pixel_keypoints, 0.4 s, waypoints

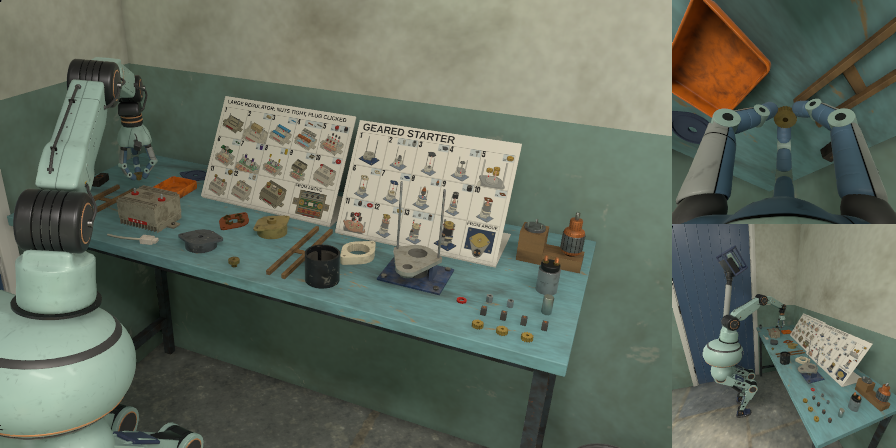R -575 -147 1926, -1 90 44, -99 -7 12, 21, tips 0 -17 146, 17 10 146, -16 10 146. Base. Camera 783, 1 -90 -44

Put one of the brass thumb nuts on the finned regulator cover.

R296363454306423459297426451t500512494i485492493m515491492 B500500500
